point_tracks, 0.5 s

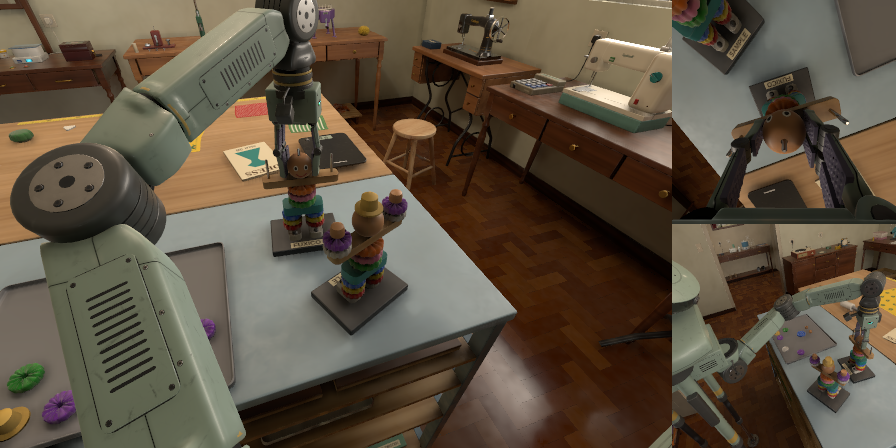R -70 -114 617, 0 77 64, -99 -7 9, 46. Base. Camera 1338, 0 -77 -64
0: (293.8, 101.0, 0.540)
1: (316.0, 164.8, 0.614)
2: (282.3, 163.0, 0.619)
base: (0.000, 0.000, 0.000)

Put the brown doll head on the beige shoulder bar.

0: (293.9, 101.0, 0.540)
1: (319.0, 164.9, 0.613)
2: (279.6, 162.8, 0.620)
